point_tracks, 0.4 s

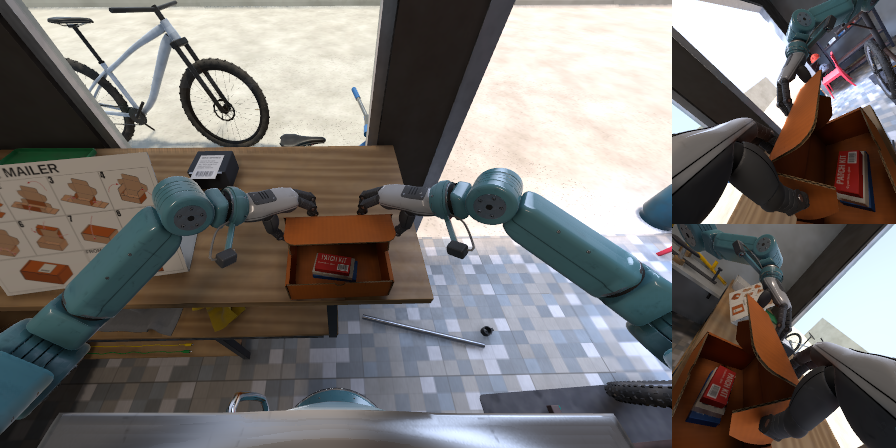R 88 -3 538, -28 45 84, -82 -57 3, 58, tips 15 10 124, 21 84 125, 4 83 126. L -80 2 534, 26 44 86, -77 63 -8, 58, tips 15 -10 125, 21 -83 126, 5 -83 125. Base. Head 0 52. Camera 595, 0 -62 -79
0: (405.8, 189.7, 0.437)
1: (391.6, 232.0, 0.537)
2: (361.4, 211.1, 0.539)
3: (0.015, 0.010, 0.124)
4: (0.021, 0.084, 0.125)
5: (0.004, 0.083, 0.126)
10: (269.6, 193.8, 0.431)
11: (282.8, 235.7, 0.531)
12: (311.6, 212.6, 0.537)
13: (0.015, -0.010, 0.125)
14: (0.021, -0.083, 0.126)
15: (0.005, -0.083, 0.125)
base: (0.000, 0.000, 0.000)
head: (0.001, 0.907)

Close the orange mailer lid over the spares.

0: (419.3, 216.4, 0.451)
1: (393.1, 249.3, 0.553)
2: (365.9, 231.4, 0.539)
3: (0.017, 0.014, 0.124)
4: (0.021, 0.083, 0.125)
10: (256.6, 221.8, 0.443)
11: (285.0, 250.9, 0.545)
12: (305.3, 235.6, 0.537)
13: (0.015, -0.017, 0.124)
14: (0.021, -0.077, 0.125)
15: (0.005, -0.080, 0.125)
